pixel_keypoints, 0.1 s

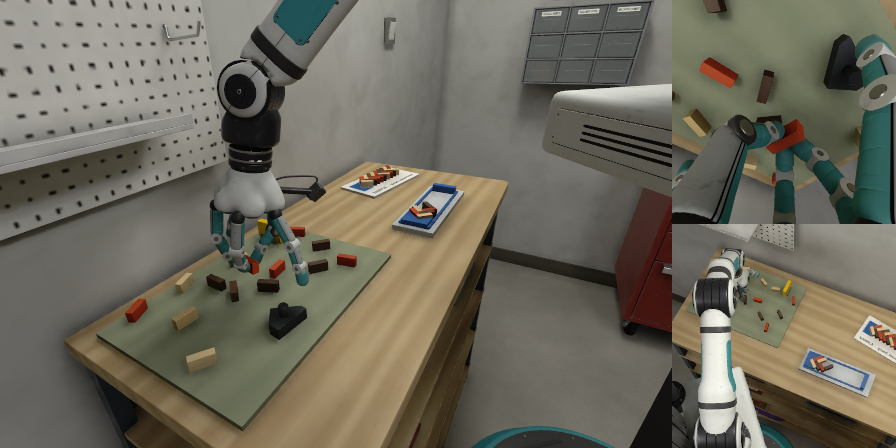R -139 56 568, -12 91 39, -68 22 -71, 11, tips 0 -13 146, 94 -30 143, 8 11 146, -7 11 146, -95 -31 142. Base. Camera 1207, -3 -89 -45

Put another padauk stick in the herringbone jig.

R449426572450527559442532572t500505497i501500500m499497498r501496498l502500501 B500500500
